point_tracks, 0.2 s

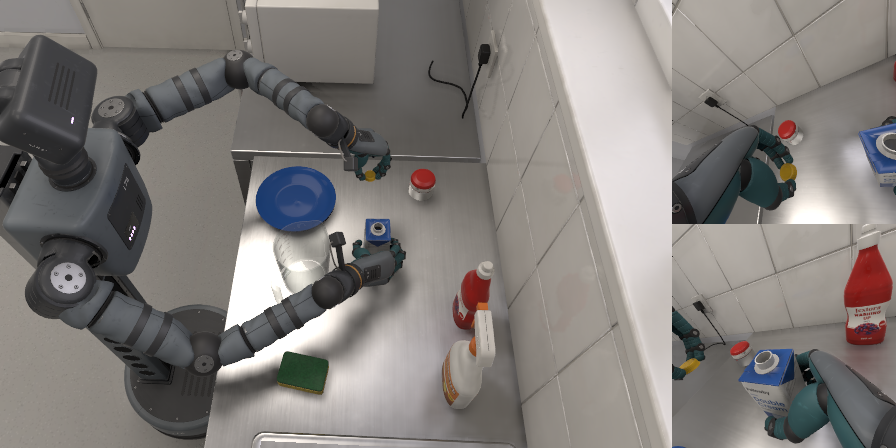R 90 46 1166, 1 -37 93, 100 0 -1, 60, tips 16 10 124, 21 85 126, 4 85 125, -12 85 122, -27 88 109. L 78 -113 1171, 1 54 84, -93 31 -19, 20, tips 13 -28 124, 24 -62 125, 6 -64 126, -10 -43 56, -22 -42 51. Camera 1059, -1 -54 -84
0: (378.2, 267.3, 1.055)
1: (356.9, 243.2, 1.167)
2: (392.4, 243.4, 1.166)
3: (0.016, 0.010, 0.124)
4: (0.021, 0.085, 0.126)
5: (0.004, 0.085, 0.125)
6: (-0.012, 0.085, 0.122)
7: (-0.027, 0.088, 0.109)
10: (372.3, 136.9, 1.070)
11: (361.5, 175.6, 1.167)
12: (377.5, 170.5, 1.175)
13: (0.013, -0.028, 0.124)
14: (0.024, -0.062, 0.125)
15: (0.006, -0.064, 0.126)
16: (-0.010, -0.043, 0.056)
17: (-0.022, -0.042, 0.051)

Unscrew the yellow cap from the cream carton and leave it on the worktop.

0: (378.7, 270.7, 1.040)
1: (351.9, 245.8, 1.152)
2: (398.2, 246.1, 1.151)
3: (0.016, -0.002, 0.124)
4: (0.021, 0.096, 0.126)
5: (0.004, 0.097, 0.125)
6: (-0.012, 0.096, 0.122)
7: (-0.027, 0.099, 0.105)
10: (369.9, 138.4, 1.117)
11: (362.5, 174.3, 1.215)
12: (372.4, 171.9, 1.219)
13: (0.014, -0.040, 0.121)
14: (0.023, -0.056, 0.124)
15: (0.006, -0.057, 0.123)
16: (-0.011, -0.043, 0.056)
